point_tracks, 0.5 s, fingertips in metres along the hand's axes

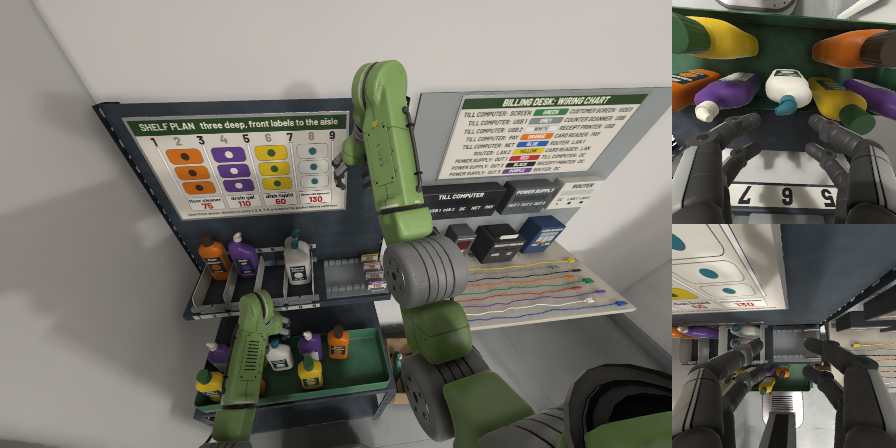R 48 -119 607, -10 44 89, 99 -2 13, 45, tips 18 -30 147, 18 30 146, -18 30 147, -18 -30 147. L -220 386 793, -2 65 76, -99 9 -11, 53, tips 19 35 146, 18 -34 147, -18 -34 147, -18 34 147. Base. Camera 1692, 0 -76 -65
0: (362.2, 146.2, 0.500)
1: (341.0, 179.0, 0.603)
2: (364.4, 179.1, 0.611)
3 thumb: (0.018, -0.030, 0.147)
4 index: (0.018, 0.030, 0.146)
5 middle: (-0.018, 0.030, 0.147)
6 ring: (-0.018, -0.030, 0.147)
10: (265.7, 321.5, 0.702)
11: (262.4, 333.6, 0.789)
12: (283.4, 330.5, 0.797)
13 thumb: (0.019, 0.035, 0.146)
14 index: (0.018, -0.034, 0.147)
15 middle: (-0.018, -0.034, 0.147)
16 ring: (-0.018, 0.034, 0.147)
base: (0.000, 0.000, 0.000)

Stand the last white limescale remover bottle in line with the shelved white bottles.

0: (362.2, 146.1, 0.499)
1: (341.0, 179.0, 0.603)
2: (364.4, 179.0, 0.611)
10: (266.5, 323.2, 0.711)
11: (264.3, 334.8, 0.799)
12: (282.7, 332.3, 0.806)
13 thumb: (0.019, 0.031, 0.146)
14 index: (0.018, -0.029, 0.147)
15 middle: (-0.018, -0.029, 0.147)
16 ring: (-0.018, 0.029, 0.147)
